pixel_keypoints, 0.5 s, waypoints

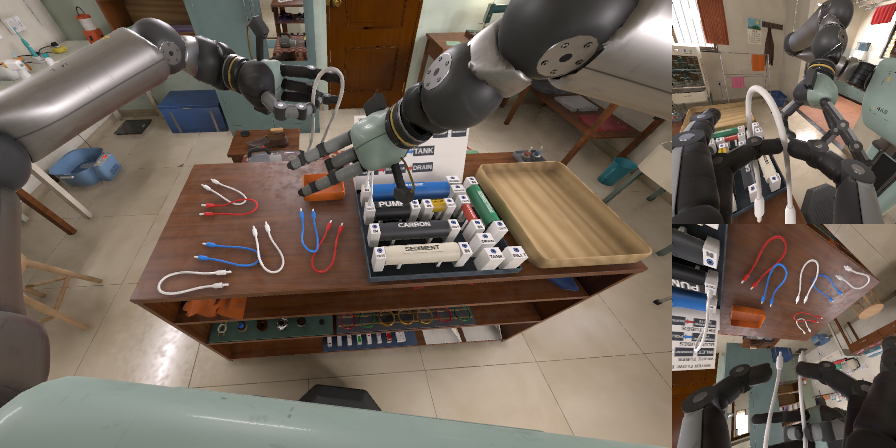R 19 -108 453, -46 12 88, -81 35 -47, 24, tips 0 -21 129, 23 102 129, 0 20 131, -23 103 129. L -33 -205 436, 90 43 -12, -41 70 -59, 2, tips 0 12 129, 23 -78 145, 0 -8 131, -23 -89 140. Base. Head 6 50. Camera 1474, 0 -63 -77

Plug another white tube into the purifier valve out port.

R551370502517407498502415504t500500501i500500500m500500500r500501500 L422289501479329505483322498t500491495i500500500m500514492r500499500 B500500500
